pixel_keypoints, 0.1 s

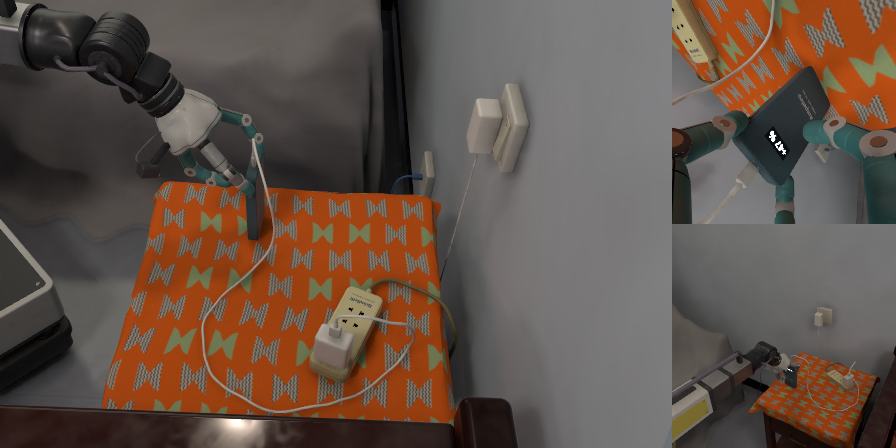R -141 -74 1013, 55 60 58, -32 -49 81, 60, tips 0 -42 147, 23 13 143, -39 23 147. Camera 1382, 6 -67 -74

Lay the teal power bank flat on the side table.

R352341500412439506403411494t500513497i500500500m512483496
